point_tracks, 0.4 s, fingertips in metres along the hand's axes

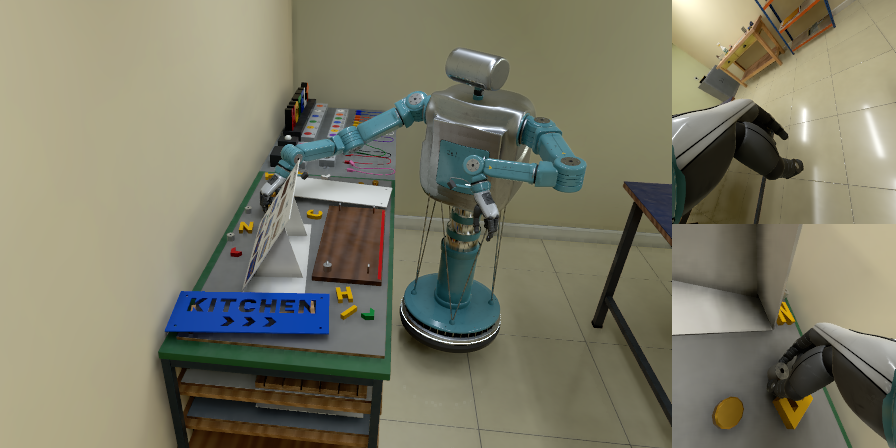R -244 -54 2009, -3 86 51, -82 27 -51, 15, tips 15 26 125, 15 68 126, 6 43 74. L 477 31 1721, -2 86 50, -45 -46 76, 24, tips 16 -19 125, 15 -74 126, 7 -43 74. Base. Camera 1820, 2 -86 -50
0: (269.6, 180.3, 1.949)
1: (274.8, 207.7, 2.018)
2: (266.7, 210.1, 2.000)
3 thumb: (0.015, 0.026, 0.125)
4 index: (0.015, 0.068, 0.126)
5 middle: (0.006, 0.043, 0.074)
10: (488.0, 199.9, 1.660)
11: (477.3, 229.4, 1.738)
12: (486.3, 235.8, 1.704)
13 thumb: (0.016, -0.019, 0.125)
14 index: (0.015, -0.074, 0.126)
15 middle: (0.007, -0.043, 0.074)
base: (0.000, 0.000, 0.000)

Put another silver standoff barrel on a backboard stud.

0: (269.6, 180.3, 1.948)
1: (273.0, 208.2, 2.014)
2: (268.4, 209.6, 2.004)
3 thumb: (0.015, 0.033, 0.124)
4 index: (0.015, 0.060, 0.125)
5 middle: (0.006, 0.044, 0.075)
10: (488.0, 199.9, 1.660)
11: (477.2, 229.4, 1.738)
12: (486.4, 235.9, 1.704)
15 middle: (0.007, -0.044, 0.073)
